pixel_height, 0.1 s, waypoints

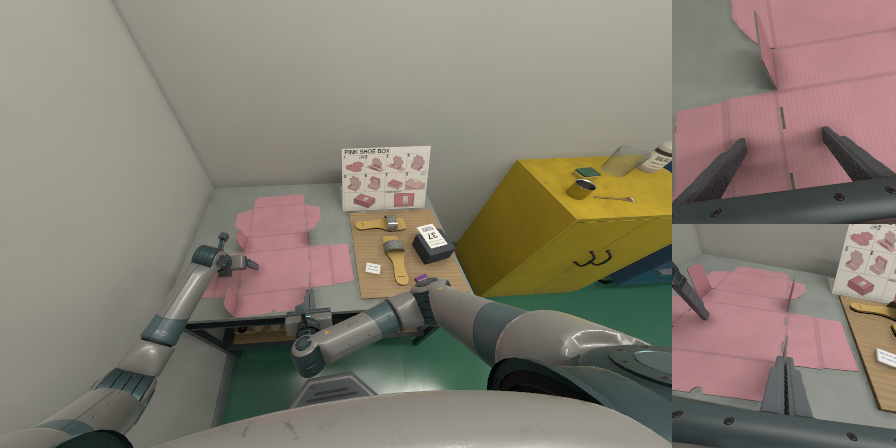R -90 753 315, -10 56 82, 99 0 12, 2. L -389 816 447, -4 92 38, 99 0 11, 116. Base. Head -8 50. Camera 834, 0 77 64, 100 0 0

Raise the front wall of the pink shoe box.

R309291083496500499499 L240269008499501500501 B500500500
